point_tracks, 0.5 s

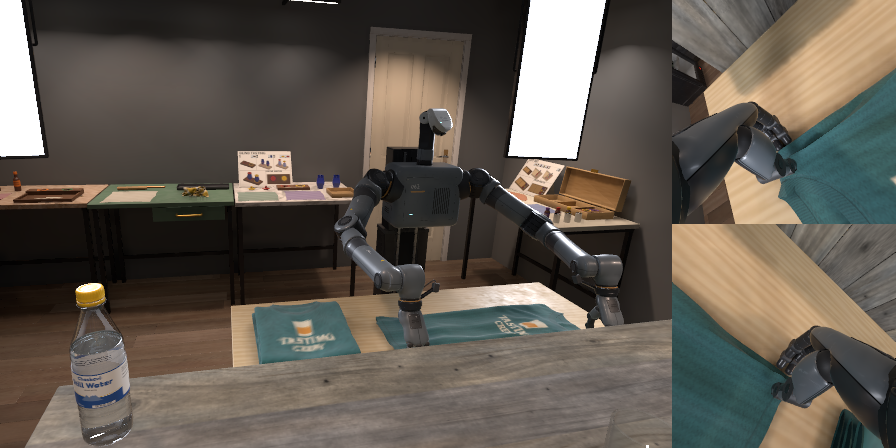R 217 364 1252, -12 79 60, 20 61 -76, 23, tips 17 27 124, 25 67 125, 6 67 124, -14 67 121. L 802 347 1377, -13 79 60, -20 -62 76, 23, tips 17 -27 124, 25 -67 125, 6 -67 125, -14 -66 121. Base. Camera 729, 3 -96 -28
0: (421.3, 323.7, 1.180)
1: (408.9, 345.0, 1.269)
2: (414.0, 357.7, 1.236)
3: (0.017, 0.027, 0.124)
4: (0.025, 0.067, 0.125)
5: (0.006, 0.067, 0.124)
6: (-0.014, 0.067, 0.121)
10: (611.9, 308.5, 1.304)
11: (588.1, 328.8, 1.393)
12: (596.9, 339.9, 1.361)
13: (0.017, -0.027, 0.124)
14: (0.025, -0.067, 0.125)
15: (0.006, -0.067, 0.125)
16: (-0.014, -0.066, 0.121)
base: (0.000, 0.000, 0.000)

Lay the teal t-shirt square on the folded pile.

0: (421.3, 322.7, 1.179)
1: (408.4, 342.8, 1.272)
2: (415.0, 359.0, 1.229)
3: (0.016, 0.019, 0.124)
4: (0.027, 0.074, 0.125)
5: (0.006, 0.075, 0.124)
6: (-0.015, 0.075, 0.121)
10: (612.3, 307.8, 1.302)
11: (587.5, 327.0, 1.395)
12: (598.8, 341.1, 1.353)
13: (0.016, -0.019, 0.124)
14: (0.026, -0.075, 0.125)
15: (0.006, -0.075, 0.125)
16: (-0.016, -0.075, 0.121)
